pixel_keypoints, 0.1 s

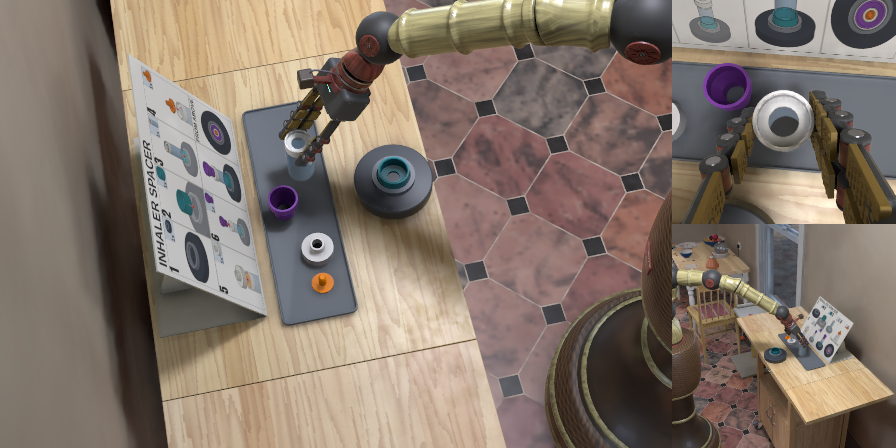R -63 -138 1876, -48 54 69, -32 -84 44, 44. Camera 2612, -3 -45 -89

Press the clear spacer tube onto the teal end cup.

R515303484486389486476350484
